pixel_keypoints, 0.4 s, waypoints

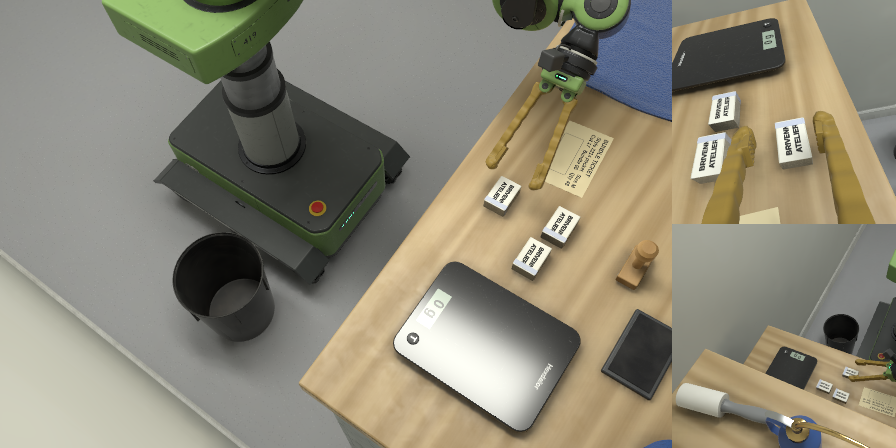R 272 -82 1029, -40 88 26, -81 -48 35, 56. Camera 966, -11 -46 -88

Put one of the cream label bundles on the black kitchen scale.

R701345530685467531642434530
